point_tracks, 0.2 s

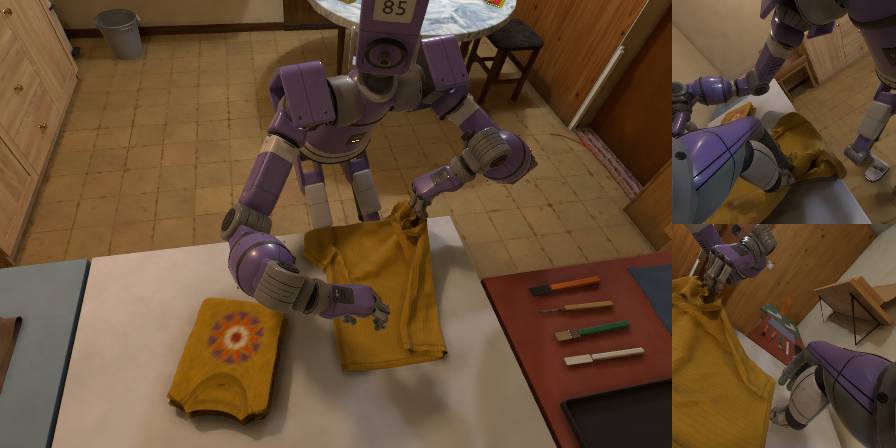R 56 190 814, 27 63 73, 96 -25 -14, 33, tips 15 23 124, 21 70 126, 4 71 125, -12 70 122. L 212 -45 1009, -7 59 80, 97 -13 18, 0, tips 15 -38 125, 20 -51 126, 4 -50 126, -13 -47 122. Base. Camera 1695, 5 -62 -79
0: (348.1, 286.2, 0.727)
1: (350.3, 319.1, 0.818)
2: (375.4, 313.5, 0.811)
3: (0.015, 0.023, 0.124)
4: (0.021, 0.070, 0.126)
5: (0.004, 0.071, 0.125)
6: (-0.012, 0.070, 0.122)
10: (431.8, 172.2, 0.912)
11: (423.1, 204.7, 1.011)
12: (415.7, 205.7, 1.007)
13: (0.015, -0.038, 0.125)
14: (0.020, -0.051, 0.126)
15: (0.004, -0.050, 0.126)
16: (-0.013, -0.047, 0.122)
base: (0.000, 0.000, 0.000)

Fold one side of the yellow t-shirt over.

0: (348.2, 286.2, 0.727)
1: (350.3, 319.1, 0.818)
2: (375.3, 313.5, 0.811)
6: (-0.012, 0.071, 0.122)
10: (439.0, 171.3, 0.914)
11: (429.7, 203.7, 1.013)
12: (422.3, 204.8, 1.009)
13: (0.019, -0.071, 0.109)
14: (0.019, -0.030, 0.116)
15: (0.005, -0.040, 0.120)
